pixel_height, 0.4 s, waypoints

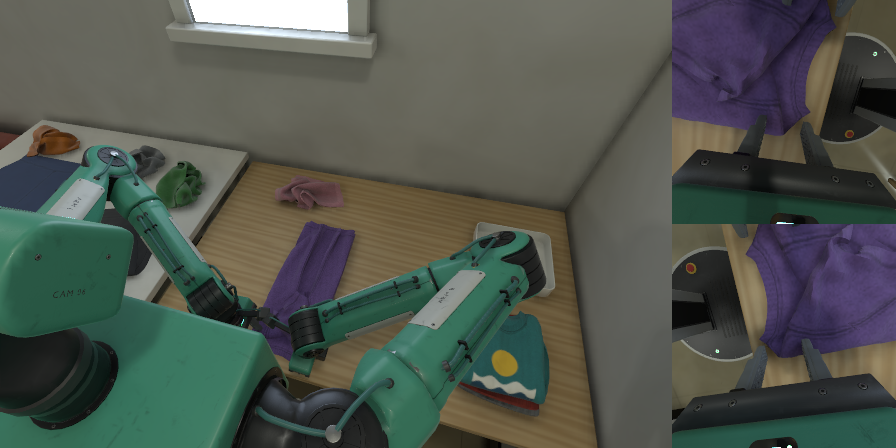R -116 847 293, -15 98 11, 28 -7 96, 47. L -253 847 342, 18 98 1, -28 6 -96, 46. Base. Camera 871, -4 77 64, 100 5 0

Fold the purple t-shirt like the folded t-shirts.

R305356020 L253337020 B500500500
